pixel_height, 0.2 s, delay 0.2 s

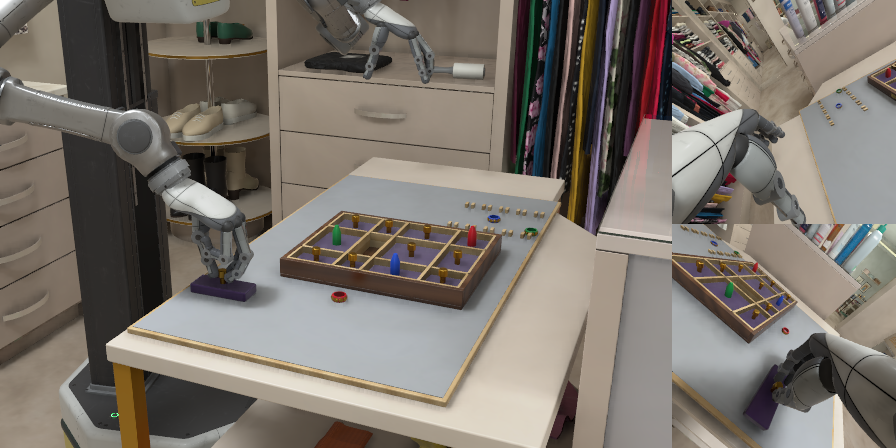R -177 512 1159, 0 100 0, 96 0 -29, 10, tips 17 41 135, 26 64 134, 6 70 135, -11 44 71. L 124 321 1721, 0 100 0, -98 0 20, 104, tips 9 10 133, 25 -112 135, 6 -113 135, -11 -113 131. Base. Camera 563, 0 35 94, 100 0 0

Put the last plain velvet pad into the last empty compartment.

R220258068500499500490t503513496i499492497m500501500r500500500 L395074242 B500500500
